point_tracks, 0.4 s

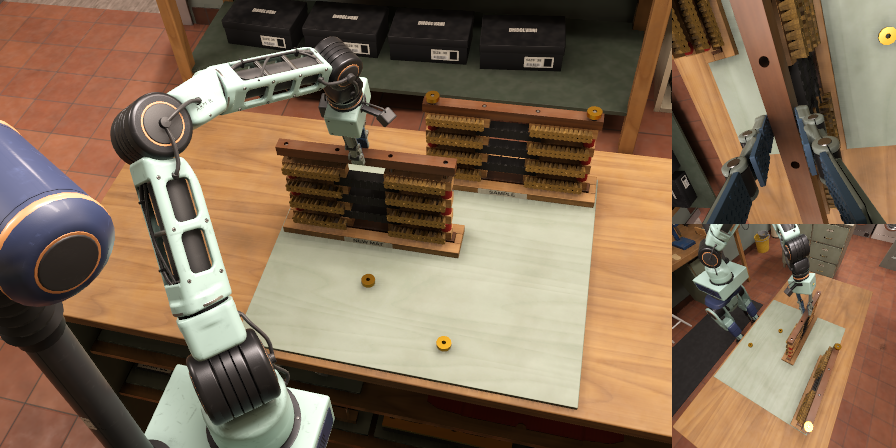R 47 -149 1489, 17 41 90, -23 90 -37, 26. Base. Camera 2131, -11 -64 -76
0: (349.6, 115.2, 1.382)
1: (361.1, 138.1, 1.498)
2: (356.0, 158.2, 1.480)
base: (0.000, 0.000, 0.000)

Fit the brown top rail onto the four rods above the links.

0: (350.1, 121.8, 1.396)
1: (362.6, 141.5, 1.514)
2: (356.1, 167.1, 1.492)
